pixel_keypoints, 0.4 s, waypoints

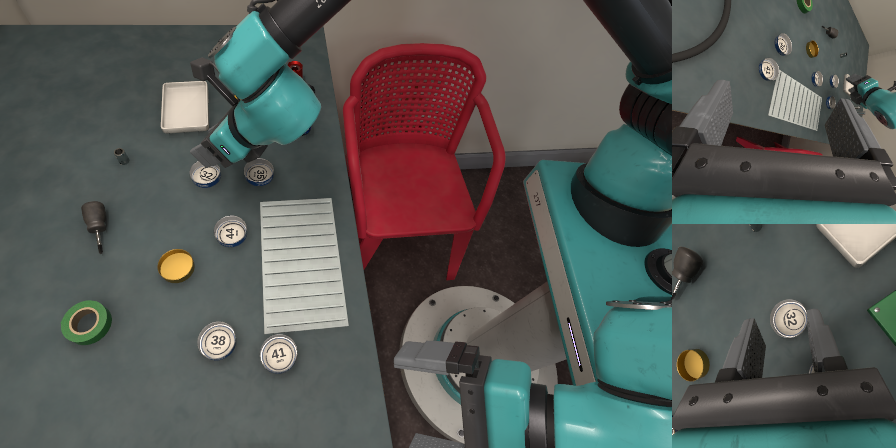R -209 -131 677, -73 16 67, 35 -74 57, 44. L 81 180 402, -87 4 49, -13 -98 -15, 94. Camera 631, 8 -49 -87

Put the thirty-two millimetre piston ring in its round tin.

R449311408382381402416311437 L715804500
